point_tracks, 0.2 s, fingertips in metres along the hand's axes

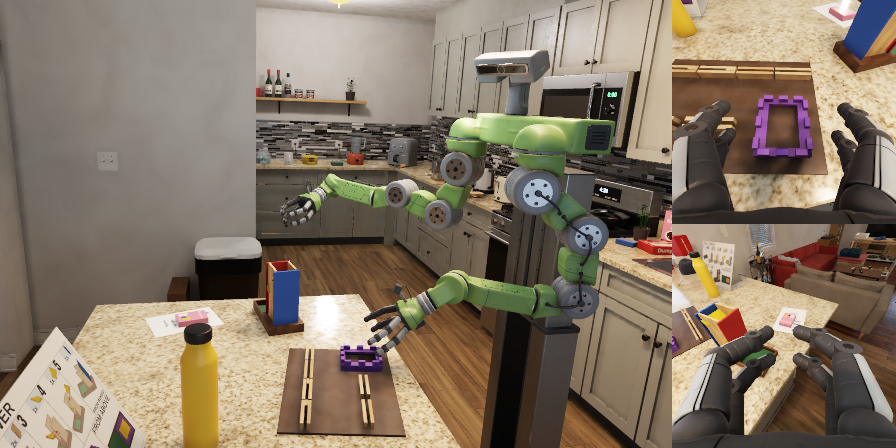R -172 -23 1817, -64 50 -59, -74 -19 64, 20, tips 19 -18 147, 18 18 147, -18 18 147, -18 -18 146. L 102 300 1367, -84 53 12, -1 -24 97, 120, tips 19 68 147, 18 -68 147, -18 -68 147, -18 68 147. Base. Camera 1620, 4 -97 -24
0: (309.4, 200.8, 1.888)
1: (291.1, 217.6, 1.804)
2: (283.5, 215.6, 1.830)
3 thumb: (0.019, -0.018, 0.147)
4 index: (0.018, 0.018, 0.147)
5 middle: (-0.018, 0.018, 0.147)
6 ring: (-0.018, -0.018, 0.146)
10: (410.7, 311.1, 1.353)
11: (370.6, 322.3, 1.435)
12: (375.0, 345.7, 1.299)
13 thumb: (0.019, 0.068, 0.147)
14 index: (0.018, -0.068, 0.147)
15 middle: (-0.018, -0.068, 0.147)
16 ring: (-0.018, 0.068, 0.147)
base: (0.000, 0.000, 0.000)

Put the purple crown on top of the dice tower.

0: (309.5, 200.8, 1.888)
1: (291.2, 217.6, 1.805)
2: (283.5, 215.6, 1.831)
3 thumb: (0.019, -0.019, 0.146)
4 index: (0.018, 0.019, 0.147)
6 ring: (-0.018, -0.019, 0.146)
10: (406.6, 316.5, 1.355)
11: (366.8, 327.7, 1.435)
12: (370.7, 351.0, 1.303)
13 thumb: (0.019, 0.064, 0.147)
14 index: (0.018, -0.066, 0.147)
15 middle: (-0.018, -0.066, 0.147)
16 ring: (-0.018, 0.066, 0.147)
